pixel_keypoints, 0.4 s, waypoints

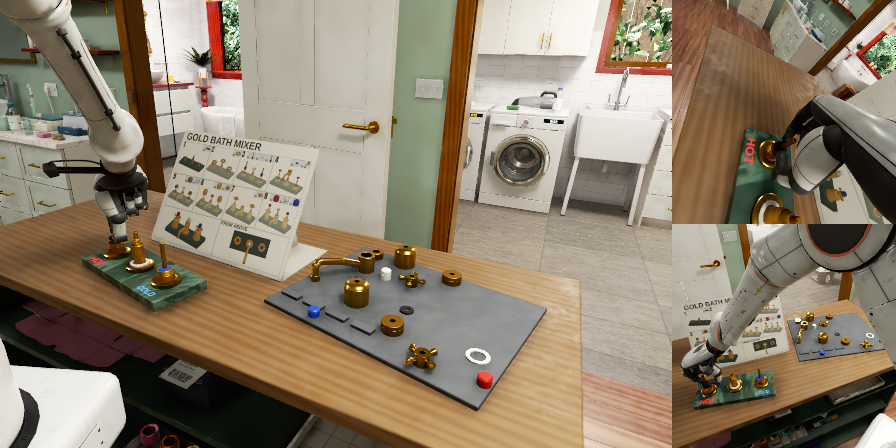R -492 32 997, -2 92 40, -51 -35 79, 7, tips 25 46 154, 26 85 156, 9 64 90, -14 61 80, -32 59 73. Base. Camera 464, 2 -93 -36

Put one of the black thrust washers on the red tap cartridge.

R274450504285528507284523501t500504498i501497498m500499500r500500500l501500500 B500500500
